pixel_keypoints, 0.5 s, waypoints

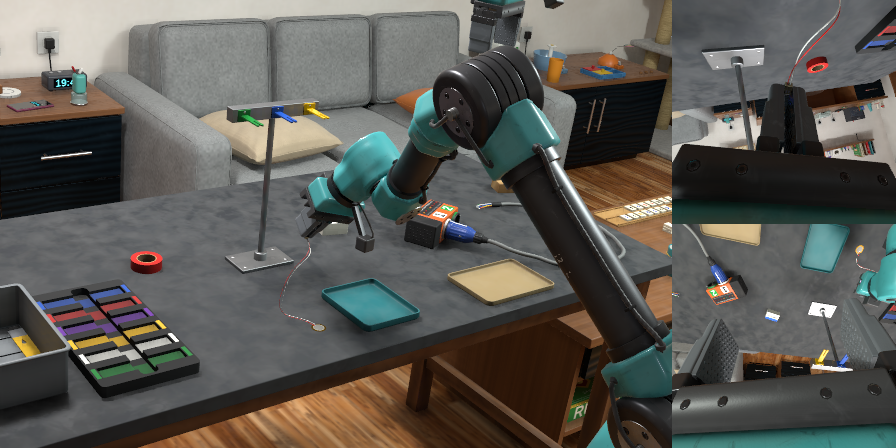R 269 -312 1654, -11 91 40, -54 28 -79, 94. L -51 2 1706, -61 56 57, -73 -12 -67, 5. Camera 862, 11 -91 -40

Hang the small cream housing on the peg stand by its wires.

L521376507467388514475387513
